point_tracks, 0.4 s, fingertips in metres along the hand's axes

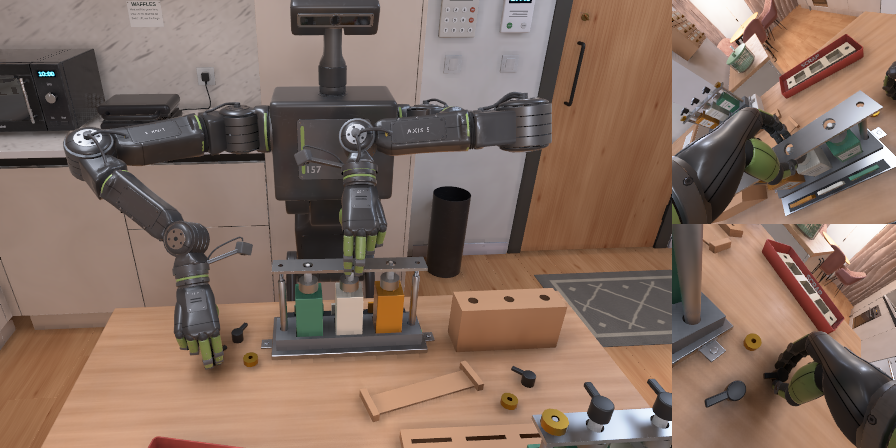R -231 245 913, 0 88 48, 29 46 -84, 15, tips 15 30 124, 24 59 125, 6 59 125, -10 43 56, -22 41 51. L 28 69 887, -2 89 46, -7 -46 88, 33, tips 15 -24 124, 24 -72 125, 6 -72 125, -10 -42 56, -22 -42 51. Base. Camera 664, 0 -88 -47
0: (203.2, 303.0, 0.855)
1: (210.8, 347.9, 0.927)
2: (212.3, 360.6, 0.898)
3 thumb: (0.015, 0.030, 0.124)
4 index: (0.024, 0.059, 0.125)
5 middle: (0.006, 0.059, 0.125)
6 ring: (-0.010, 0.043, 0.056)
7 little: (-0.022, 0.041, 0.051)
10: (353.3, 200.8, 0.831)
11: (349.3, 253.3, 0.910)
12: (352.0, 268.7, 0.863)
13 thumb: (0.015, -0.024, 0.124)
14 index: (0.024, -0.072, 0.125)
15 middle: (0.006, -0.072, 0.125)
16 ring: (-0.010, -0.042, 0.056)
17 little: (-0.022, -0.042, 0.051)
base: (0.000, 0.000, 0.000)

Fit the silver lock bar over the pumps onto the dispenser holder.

0: (203.1, 303.5, 0.856)
1: (210.9, 350.8, 0.922)
2: (211.8, 358.3, 0.905)
3 thumb: (0.017, 0.049, 0.118)
4 index: (0.022, 0.049, 0.121)
5 middle: (0.005, 0.050, 0.121)
6 ring: (-0.010, 0.042, 0.056)
7 little: (-0.021, 0.041, 0.051)
10: (353.2, 206.0, 0.835)
11: (349.6, 259.8, 0.908)
12: (351.6, 271.1, 0.874)
13 thumb: (0.017, -0.044, 0.118)
14 index: (0.023, -0.062, 0.123)
15 middle: (0.006, -0.061, 0.122)
16 ring: (-0.011, -0.043, 0.056)
17 little: (-0.021, -0.042, 0.051)
